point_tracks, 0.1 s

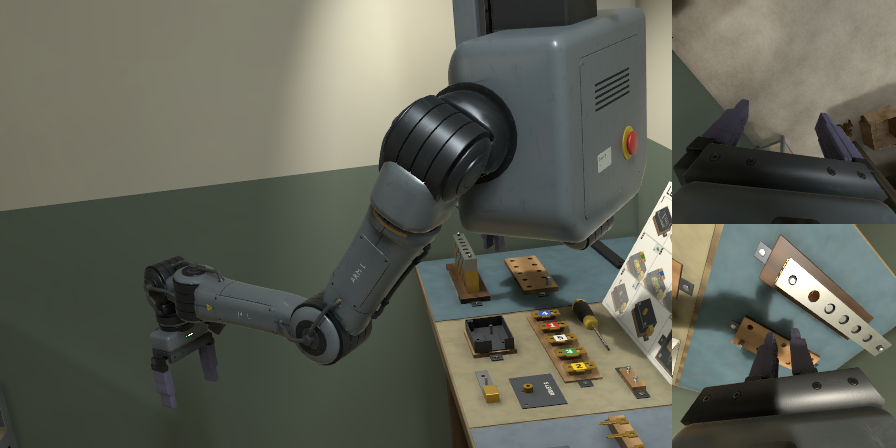R 374 45 1951, 18 92 35, -71 -13 69, 21. L -263 293 1486, 12 95 29, -59 31 -75, 94. Camera 777, -12 -95 -29
0: (487.4, 194.8, 1.909)
1: (500.4, 243.2, 1.937)
2: (485.8, 240.8, 1.966)
10: (177.3, 325.1, 1.451)
11: (165.7, 400.7, 1.444)
12: (211.3, 371.9, 1.529)

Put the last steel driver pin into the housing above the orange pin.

0: (506.9, 200.0, 1.894)
1: (520.9, 247.9, 1.925)
2: (505.9, 245.4, 1.953)
10: (177.3, 325.2, 1.451)
11: (165.6, 400.7, 1.443)
12: (211.2, 372.0, 1.529)
